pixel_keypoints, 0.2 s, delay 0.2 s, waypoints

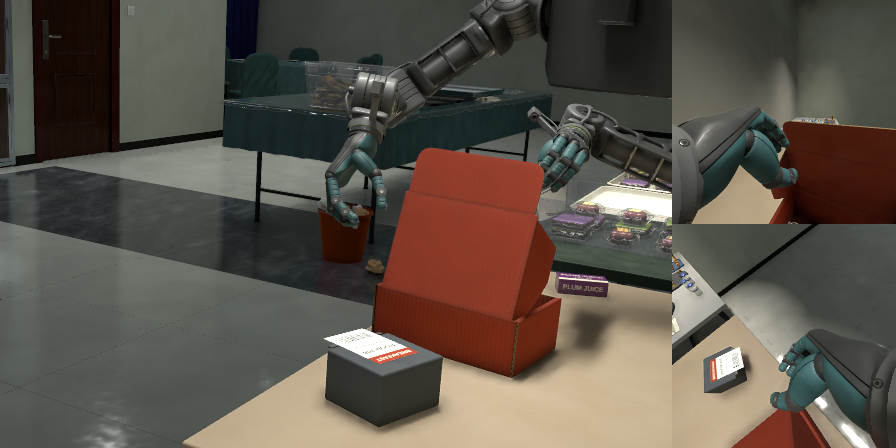R 49 -23 1408, 40 83 -39, -90 43 -2, 35, tips 15 22 124, 21 71 125, 4 72 126, -13 73 121. L 328 -70 1412, -62 72 -31, -17 27 95, 35, tips 15 -21 124, 21 -72 126, 4 -71 125, -13 -72 121. Base. Camera 1312, 6 -97 -23

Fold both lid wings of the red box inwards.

R515355546540435539513446545t500500500i500500500m500500499 L756369480703449489725447485t500500500i501501499m500500500r500499500 B501500500
